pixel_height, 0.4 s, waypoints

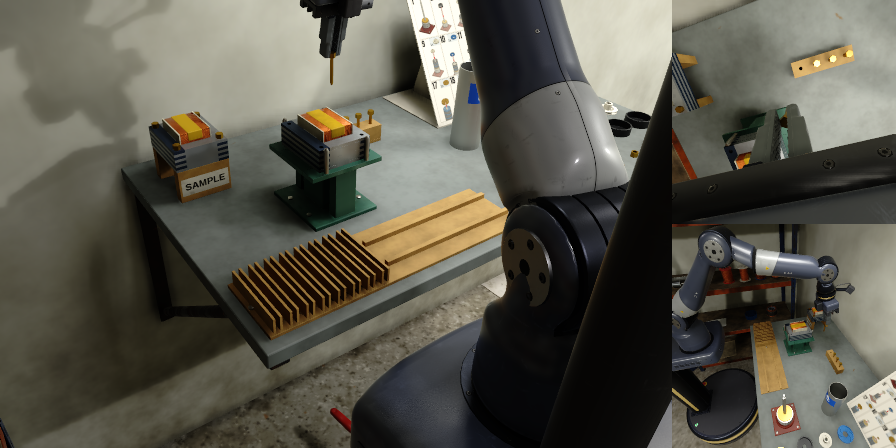R -5 347 1009, -12 98 18, 83 0 57, 10. Base. Camera 566, 1 58 82, 100 -1 0

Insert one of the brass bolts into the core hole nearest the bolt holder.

R326067209499500500490 B500500500
